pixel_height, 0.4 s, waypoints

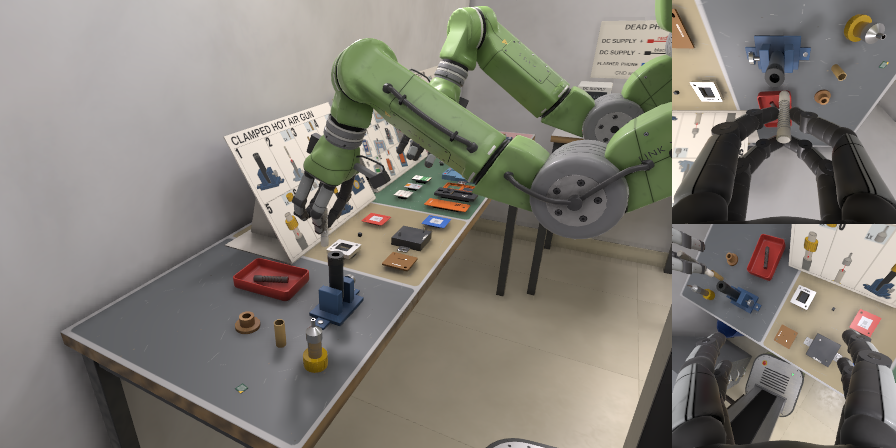R 150 261 883, -42 89 -19, 0 21 98, 126, tips 18 -74 147, 18 74 147, -18 74 147, -18 -74 147. L -42 310 694, -31 93 19, -52 0 -85, 9, tips 19 12 147, 18 -13 147, -18 -6 146, -18 6 146. Base. Camera 492, -1 42 91, 100 3 0

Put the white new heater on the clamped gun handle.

R413153231500500500500 L326222168500504500491t500493497i500511496m500508496r500492496 B500500500
